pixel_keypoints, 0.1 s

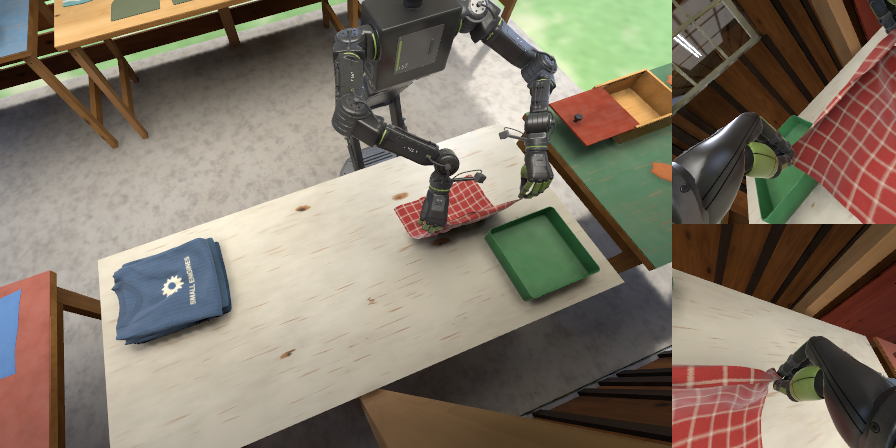R 310 7 1058, 5 42 91, -18 90 -41, 0, tips 15 39 125, 20 52 126, 4 48 126, -13 47 122, -28 49 109. L 615 -98 1095, 3 74 67, 5 -67 74, 0, tips 15 -42 124, 22 -48 125, 4 -49 126, -12 -47 122, -27 -49 110. Base. Camera 1138, -4 -43 -90

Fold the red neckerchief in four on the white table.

R605480502596502501596510501t501519493i499487495m501494497r500500500l500501500 L699411502685455502687461502t502485494i498509496m500505497r500500500l500500500
